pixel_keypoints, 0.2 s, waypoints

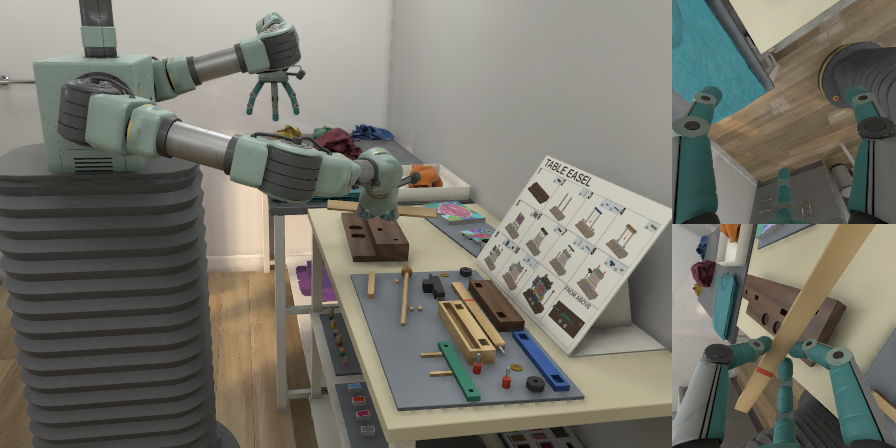R 102 -32 1388, 6 32 94, -12 94 -32, 18, tips 0 -23 146, 11 8 143, -11 8 143. L -186 -334 1716, -2 94 33, 16 33 -93, 142, tips 0 82 147, 71 -41 147, -71 -41 147. Base. Camera 571, 2 -94 -33

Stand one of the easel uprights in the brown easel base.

R538458516545455513546468521t500520491i503488498m500487497 L437271500439339500436327500 B500500500
